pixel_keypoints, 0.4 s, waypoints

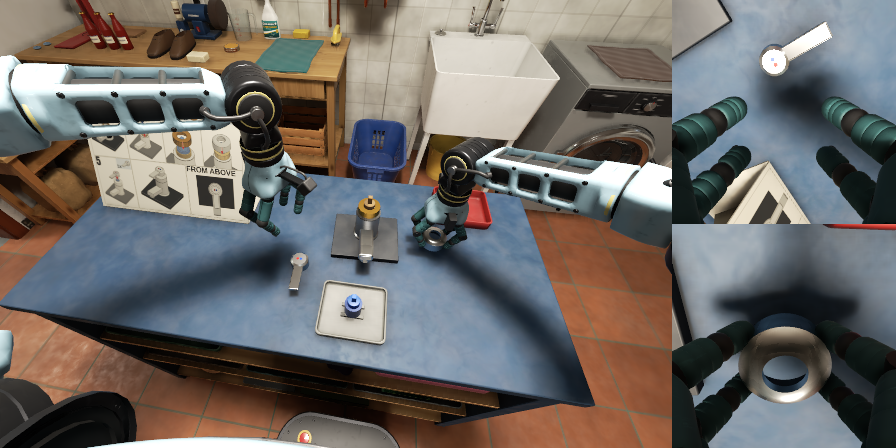R 229 31 652, 0 64 77, 99 9 -8, 36, tips 19 -25 129, 19 27 130, -19 28 130, -19 -27 130. L -106 -18 517, 0 63 78, -58 64 -51, 45, tips 19 31 131, 19 -31 130, -19 -31 131, -19 31 131. Base. Head 9 51. Camera 1433, 0 -63 -78

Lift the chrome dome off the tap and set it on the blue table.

R607481540579528536606532535t500495500i500505500m500506500r500495500 L430407500429503497455467503t500500500i500500500m500500500r500500500 B500500500
